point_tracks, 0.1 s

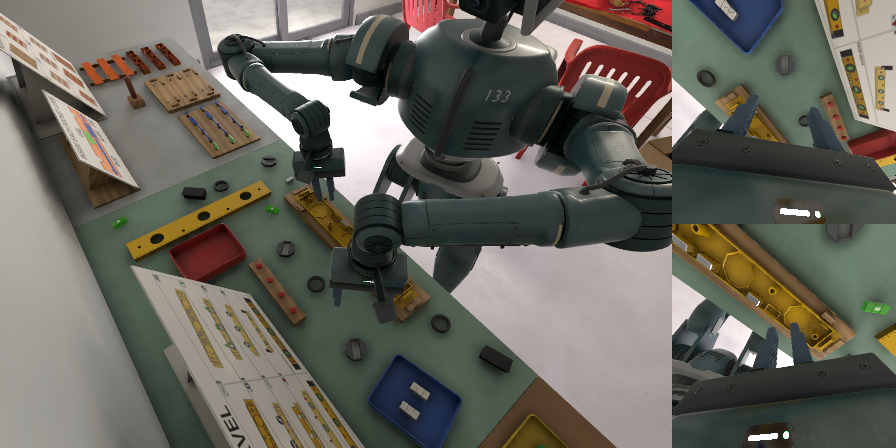R -25 -70 858, 11 65 75, -99 6 10, 19. L 43 131 612, -5 63 78, -100 -9 1, 70. Base. Camera 707, 5 -63 -77
0: (316.8, 154.1, 0.768)
1: (332.5, 193.4, 0.856)
2: (316.5, 194.5, 0.859)
10: (368.8, 261.1, 0.519)
11: (334.3, 296.9, 0.612)
12: (386.5, 301.8, 0.611)
base: (0.000, 0.000, 0.000)

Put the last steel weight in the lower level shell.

0: (299.1, 145.0, 0.792)
1: (315.9, 183.0, 0.882)
2: (301.3, 180.8, 0.893)
10: (365.7, 291.6, 0.545)
11: (338.2, 324.1, 0.636)
12: (377.8, 323.5, 0.641)
